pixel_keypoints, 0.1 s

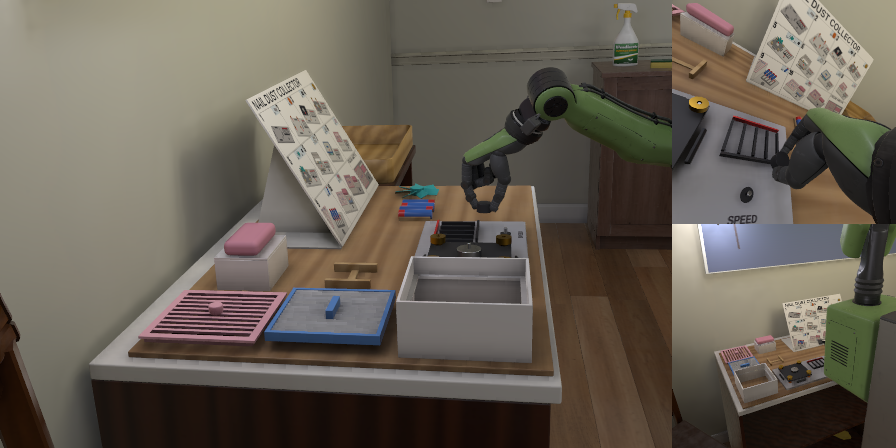R 260 -37 1371, 4 94 33, -83 -15 53, 10, tips 15 29 124, 15 63 125, 7 45 62, -10 43 56. Base. Camera 1238, -6 -95 -30

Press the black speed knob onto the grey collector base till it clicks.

R665372490670475491659473487t503526490i505474489m500500500r500500500 B500500500
